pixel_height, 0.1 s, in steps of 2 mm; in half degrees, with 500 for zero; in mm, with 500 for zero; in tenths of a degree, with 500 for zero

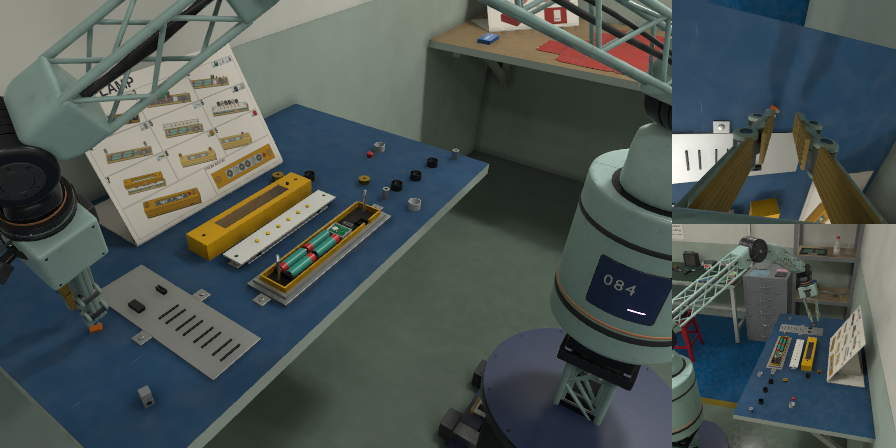R -387 572 598, -15 94 32, -78 -31 54, 30. Base. Camera 1408, 0 58 82, 100 0 0

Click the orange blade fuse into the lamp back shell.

R082302420527475497500 B500500500
